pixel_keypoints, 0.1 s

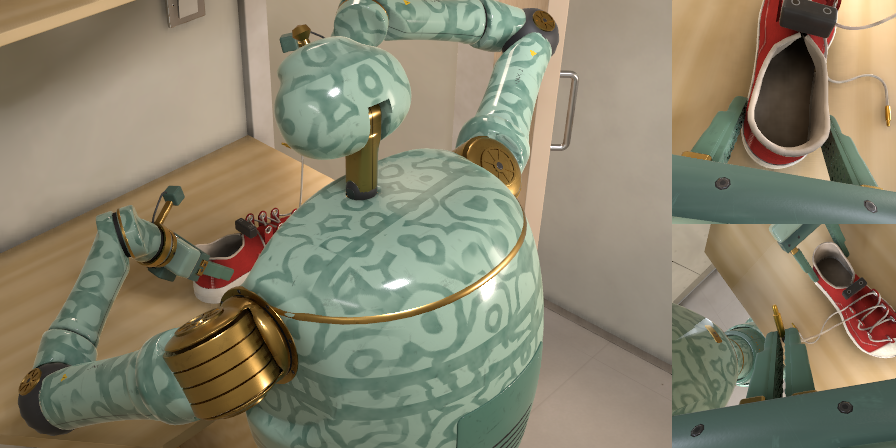R -50 -121 1482, -43 86 27, -33 -42 84, 5. L -207 66 1626, 53 24 81, 71 40 -58, 63. Base. Camera 1041, -1 -82 -57

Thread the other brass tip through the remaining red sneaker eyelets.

R492306509464413519463407517 L327534500389572502362544498 B500500500
